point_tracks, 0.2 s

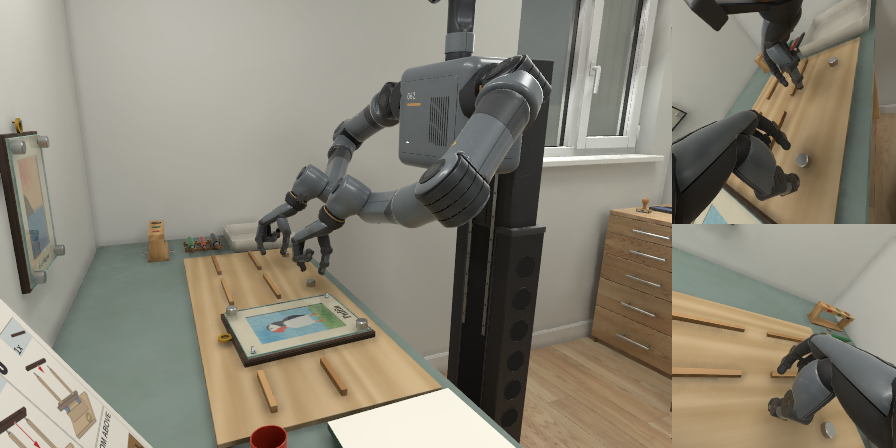R -175 71 1231, -1 99 10, -99 -2 16, 22, tips 17 20 123, 26 72 125, 6 44 75, -13 41 67. L -62 109 1096, 0 98 21, 93 7 -35, 22, tips 17 -20 123, 26 -73 124, 6 -44 74, -13 -40 67. Base. Camera 425, 0 -97 -23
0: (272.0, 205.6, 1.219)
1: (279.5, 248.7, 1.228)
2: (265.1, 248.3, 1.234)
3: (0.017, 0.020, 0.123)
4: (0.026, 0.072, 0.125)
5: (0.006, 0.044, 0.075)
6: (-0.013, 0.041, 0.067)
10: (309.8, 219.6, 1.072)
11: (318.0, 267.8, 1.089)
12: (302.7, 266.0, 1.104)
13: (0.017, -0.020, 0.123)
14: (0.026, -0.073, 0.124)
15: (0.006, -0.044, 0.074)
16: (-0.013, -0.040, 0.067)
base: (0.000, 0.000, 0.000)

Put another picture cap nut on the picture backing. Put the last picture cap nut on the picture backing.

0: (276.4, 202.8, 1.262)
1: (284.3, 244.0, 1.278)
2: (270.3, 243.7, 1.283)
3: (0.017, 0.019, 0.123)
4: (0.025, 0.072, 0.125)
6: (-0.013, 0.040, 0.067)
10: (308.7, 221.6, 1.080)
11: (316.8, 269.3, 1.098)
12: (301.7, 267.3, 1.113)
14: (0.026, -0.072, 0.124)
16: (-0.013, -0.040, 0.066)
